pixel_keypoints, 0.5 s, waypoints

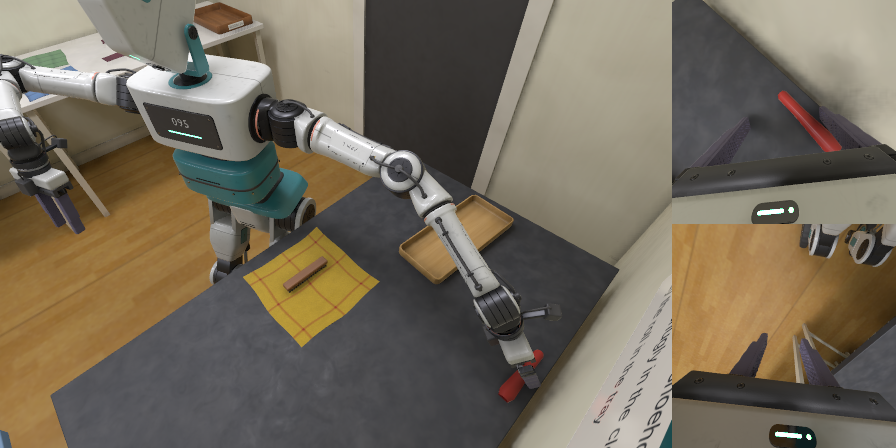R -701 2 943, -1 77 64, 93 25 -28, 60. L 414 288 810, 50 55 67, 9 74 -67, 128. Base. Camera 836, -5 -67 -74

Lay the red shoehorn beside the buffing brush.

R211443500 L670664511694741510667647509 B499500500
